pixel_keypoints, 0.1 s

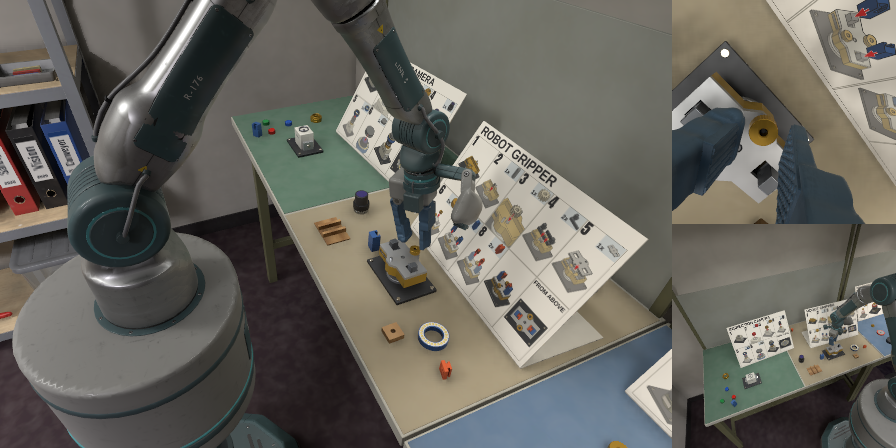R 178 35 915, 12 81 57, 82 24 -52, 28. Base. Camera 706, 0 -77 -63

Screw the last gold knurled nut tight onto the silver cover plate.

R584416454567489470610497452 B500500500
